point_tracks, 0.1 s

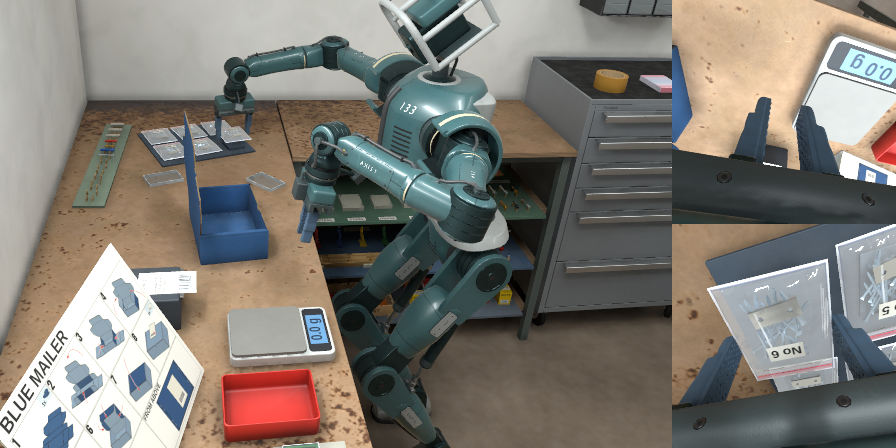R -315 -281 2191, -14 76 63, -89 18 -42, 81. L -63 17 1455, -26 86 44, 23 50 -84, 24. Base. Camera 913, 6 -87 -50
0: (234.0, 96.4, 2.115)
1: (247.4, 128.7, 2.212)
2: (216.0, 132.9, 2.169)
10: (318.5, 178.7, 1.402)
11: (306.0, 236.9, 1.436)
12: (301.7, 225.7, 1.473)
base: (0.000, 0.000, 0.000)

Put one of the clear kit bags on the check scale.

0: (234.0, 80.2, 2.089)
1: (246.9, 113.6, 2.185)
2: (216.3, 117.5, 2.144)
10: (318.7, 178.7, 1.402)
11: (306.2, 236.9, 1.436)
12: (301.9, 225.7, 1.473)
